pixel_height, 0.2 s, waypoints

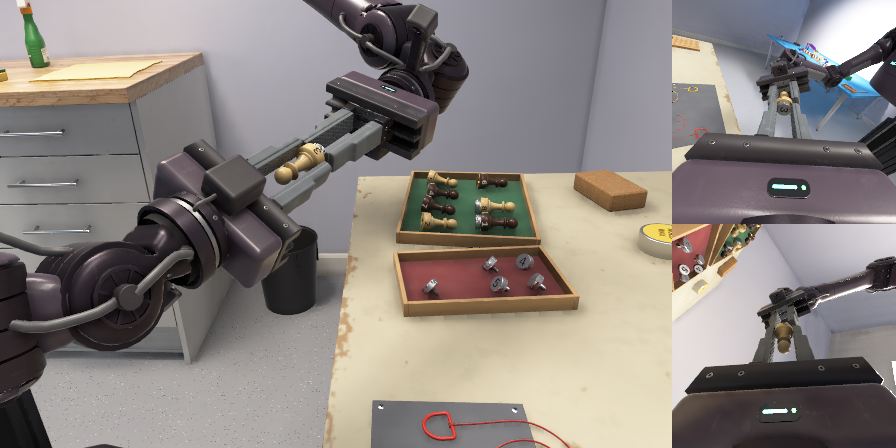R -38 156 460, 60 -12 79, -71 -54 45, 26. L -20 153 485, -61 15 -78, -78 -25 57, 20. Camera 350, -2 43 90, 100 5 0

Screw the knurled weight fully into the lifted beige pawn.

R303162194538490547474 L323150197463509451493
